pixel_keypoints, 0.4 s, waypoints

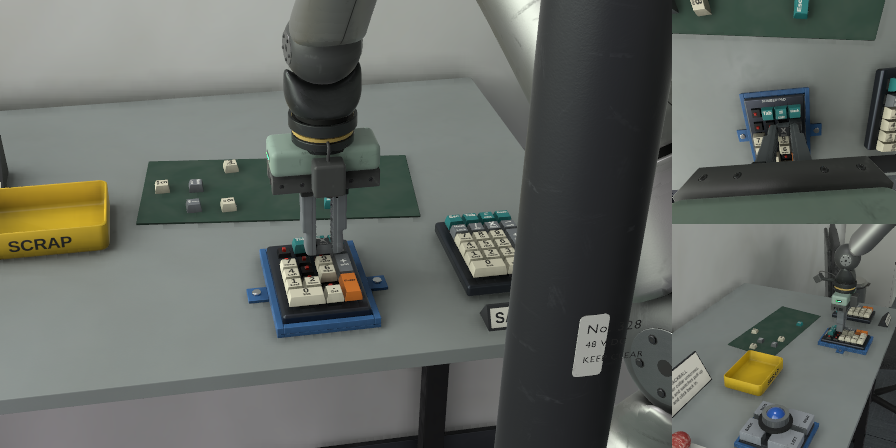R -14 18 1135, 0 86 51, 98 -9 15, 18. Camera 647, 0 -86 -51

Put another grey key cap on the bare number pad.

R485375500470527501501522500
